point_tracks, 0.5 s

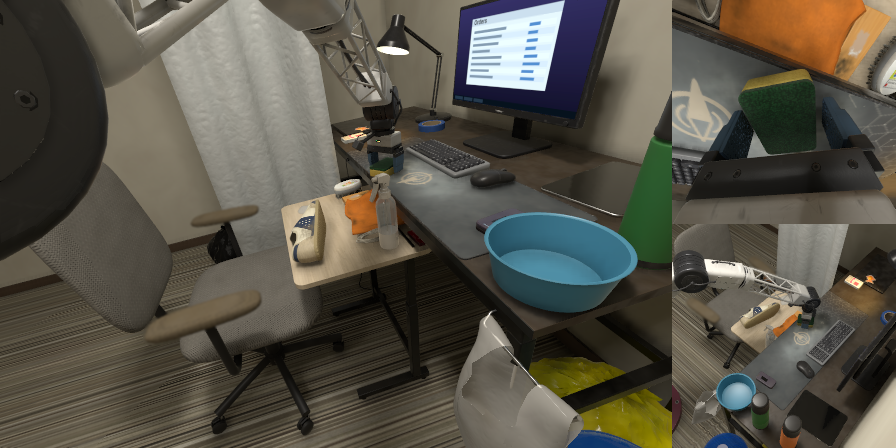R 161 -190 969, 16 85 50, -69 -26 68, 86. Camera 501, -16 -85 -49
0: (381.8, 126.5, 0.910)
1: (398.6, 166.4, 0.933)
2: (372.2, 162.1, 1.005)

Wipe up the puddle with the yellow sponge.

0: (381.8, 126.5, 0.910)
1: (397.5, 166.2, 0.936)
2: (373.2, 162.3, 1.002)
